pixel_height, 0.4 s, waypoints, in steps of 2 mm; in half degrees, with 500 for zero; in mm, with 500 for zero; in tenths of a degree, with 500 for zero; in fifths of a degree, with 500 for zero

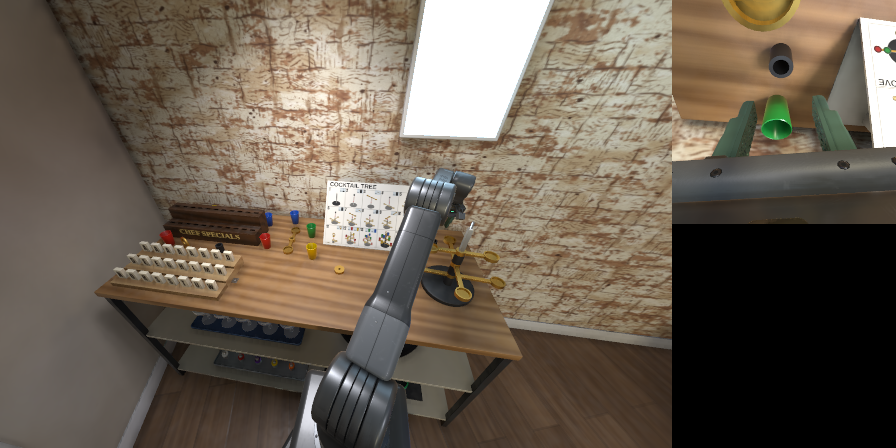R 451 571 791, -2 97 22, -100 0 -6, 50. Base. Head 9 36. Camera 1487, 0 58 81, 100 0 0

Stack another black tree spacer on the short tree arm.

R435235425498444499500
